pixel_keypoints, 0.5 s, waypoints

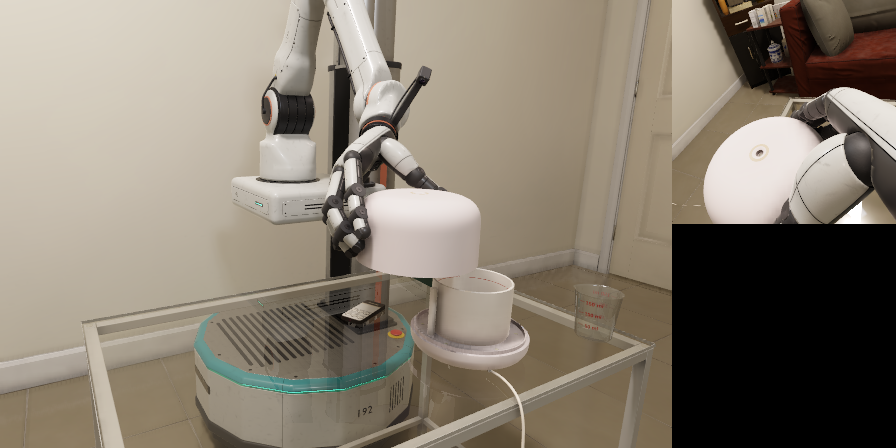R 98 -2 655, 45 79 -42, -81 15 -57, 136, tips 21 -25 170, 30 153 175, 5 150 177, -18 146 173, -40 142 149. Camera 327, 2 -98 -22

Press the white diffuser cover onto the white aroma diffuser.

R580436519656513532593546521t497526504i499471507m500479501r501494501l500500500
